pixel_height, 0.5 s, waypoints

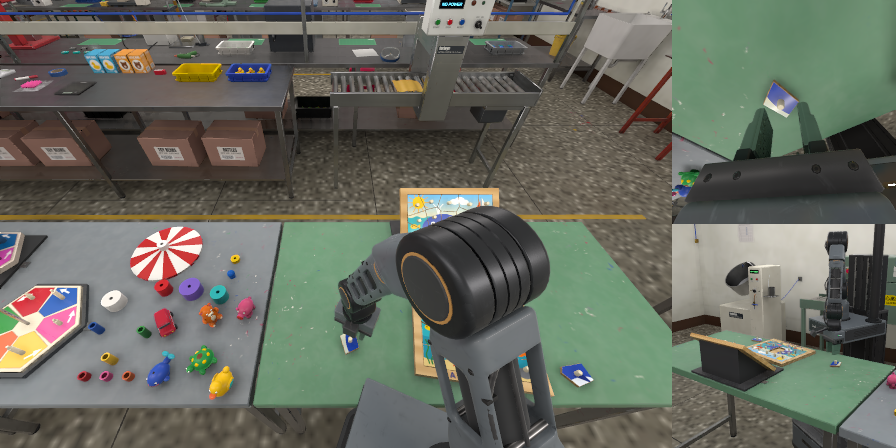R 51 700 283, 1 100 0, 90 -1 -44, 34. Base. Camera 775, 0 74 68, 100 0 0

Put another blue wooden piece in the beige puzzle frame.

R350328065500481500500
